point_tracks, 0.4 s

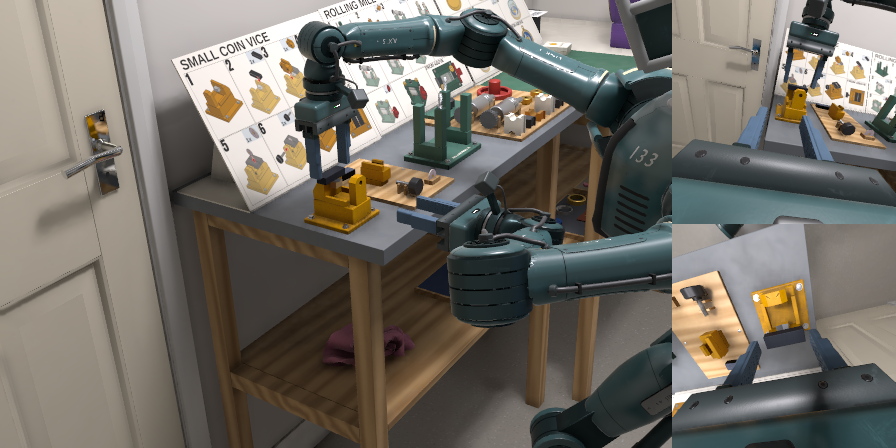R -10 -103 1402, 6 89 44, -60 39 -70, 68. L 122 -22 1274, -79 -23 56, 61 -37 70, 46. Base. Camera 621, -6 -90 -44
0: (324.1, 95.1, 1.349)
1: (344.3, 154.3, 1.433)
2: (313.1, 171.6, 1.372)
10: (482.8, 227.0, 1.207)
11: (424.8, 201.4, 1.297)
12: (401.9, 216.8, 1.251)
base: (0.000, 0.000, 0.000)

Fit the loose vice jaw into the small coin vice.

0: (336.2, 80.1, 1.370)
1: (362.3, 141.6, 1.441)
2: (318.4, 153.3, 1.404)
10: (482.8, 227.0, 1.207)
11: (424.8, 201.5, 1.297)
12: (401.9, 216.8, 1.251)
